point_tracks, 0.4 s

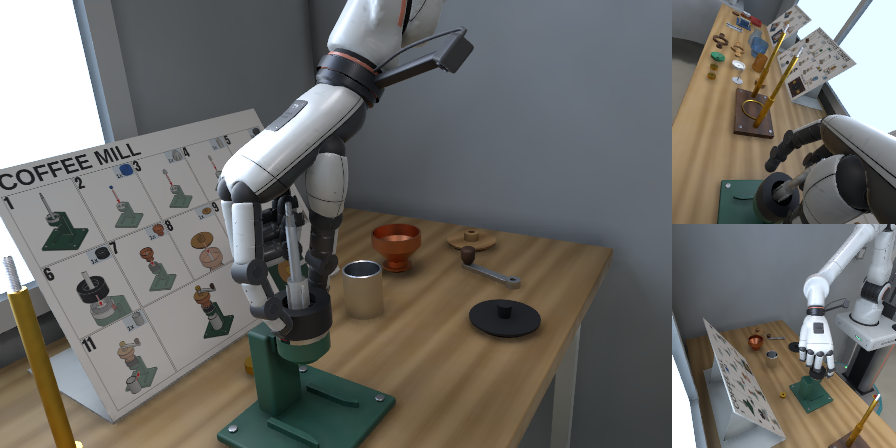R -32 67 511, 11 95 28, -91 21 -36, 19, tips -8 40 176, 49 98 177, 9 63 100, -14 58 89, -31 58 79. Base. Camera 1168, -8 -93 -35
0: (283.5, 169.3, 0.477)
1: (319.8, 289.5, 0.518)
2: (281.3, 300.1, 0.504)
3: (-0.008, 0.040, 0.176)
4: (0.049, 0.098, 0.177)
5: (0.009, 0.063, 0.100)
6: (-0.014, 0.058, 0.089)
7: (-0.031, 0.058, 0.079)
base: (0.000, 0.000, 0.000)

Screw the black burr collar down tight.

0: (283.6, 169.3, 0.477)
1: (312.2, 291.6, 0.515)
2: (289.2, 297.9, 0.507)
3: (0.003, 0.046, 0.177)
4: (0.042, 0.091, 0.177)
5: (0.009, 0.063, 0.099)
6: (-0.014, 0.058, 0.088)
7: (-0.030, 0.058, 0.079)
